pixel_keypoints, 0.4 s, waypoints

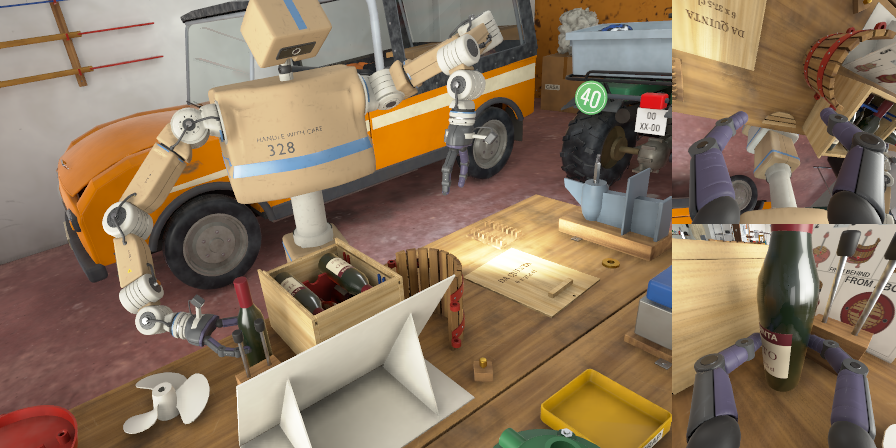R -190 256 1056, 97 15 -17, -22 44 -87, 49, tips 0 -32 145, 0 34 146. L 288 -94 1154, -4 95 31, -56 23 -79, 86, tips 0 51 146, 0 -51 146. Base. Camera 730, -14 -90 -42

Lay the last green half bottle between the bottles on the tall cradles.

R358626469414627473407647481t500535486i500451477 L622367500608447502623436497t500500500i500500501 B500500500
